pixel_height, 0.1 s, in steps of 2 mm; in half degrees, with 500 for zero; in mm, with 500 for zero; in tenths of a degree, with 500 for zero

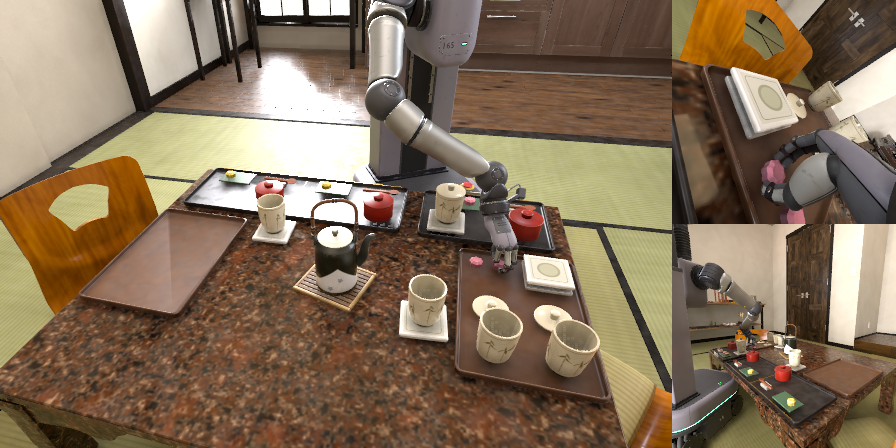R 363 653 741, 0 100 0, 14 0 -99, 26, tips 13 20 105, 20 58 105, 5 58 105, -8 34 55. Base. Camera 996, -2 58 81, 100 3 0

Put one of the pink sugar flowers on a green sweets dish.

R498254182500500500484t501506499i499497500m500496500r500500497 B500500500
